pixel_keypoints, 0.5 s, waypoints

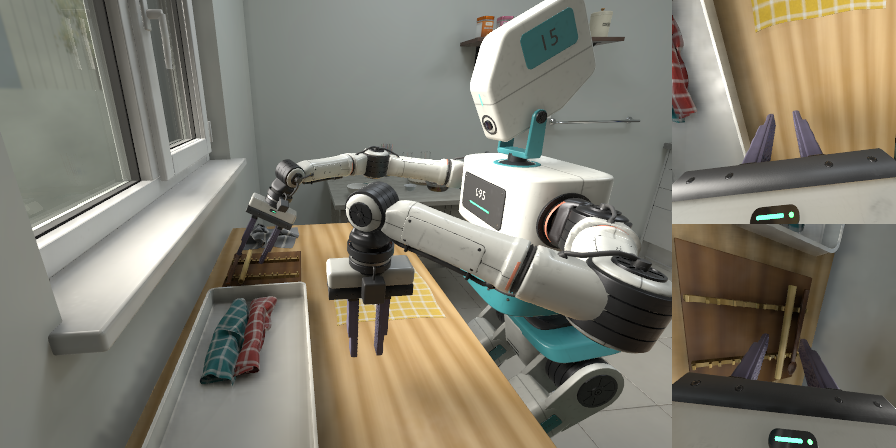R -240 86 1016, -46 85 26, -88 -40 -24, 54. L 51 210 614, 0 91 42, 100 -4 9, 32. Base. Camera 485, -1 -94 -34

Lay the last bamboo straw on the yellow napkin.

R432490499426550498404537501 L531594500 B500500500
